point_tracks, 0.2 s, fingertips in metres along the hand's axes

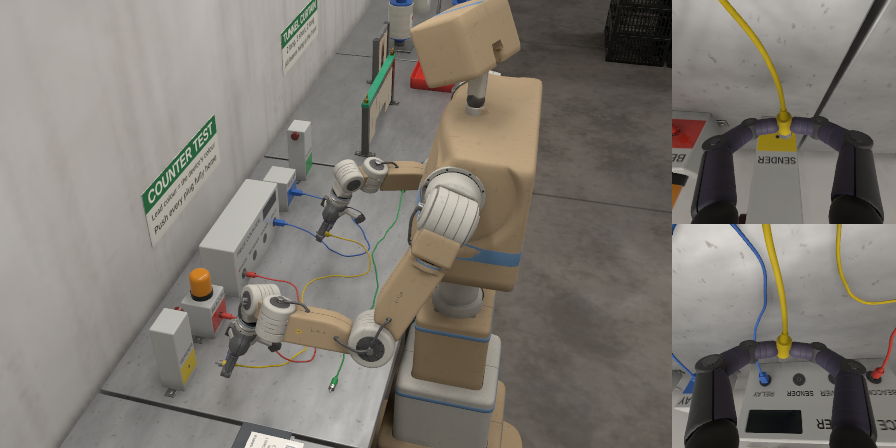R -36 33 1998, -29 67 68, -43 55 -72, 8, tips 0 -13 129, 0 12 130. L -250 325 1611, -40 71 58, -12 59 -80, 8, tips 0 13 129, 0 -12 130. Base. Camera 1289, -1 -81 -59
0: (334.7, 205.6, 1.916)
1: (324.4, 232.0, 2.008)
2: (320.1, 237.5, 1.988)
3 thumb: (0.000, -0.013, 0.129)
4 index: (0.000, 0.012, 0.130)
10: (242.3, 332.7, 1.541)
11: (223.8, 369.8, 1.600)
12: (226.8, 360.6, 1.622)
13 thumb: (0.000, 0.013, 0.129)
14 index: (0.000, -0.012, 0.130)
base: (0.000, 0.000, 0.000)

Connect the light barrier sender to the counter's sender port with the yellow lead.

0: (314.9, 206.8, 1.930)
1: (302.8, 234.0, 2.016)
2: (300.2, 238.1, 2.000)
3 thumb: (0.000, 0.005, 0.116)
4 index: (0.000, -0.016, 0.107)
10: (233.0, 336.5, 1.546)
11: (216.2, 370.8, 1.612)
12: (219.2, 364.3, 1.628)
13 thumb: (0.000, -0.005, 0.116)
14 index: (0.000, 0.017, 0.108)
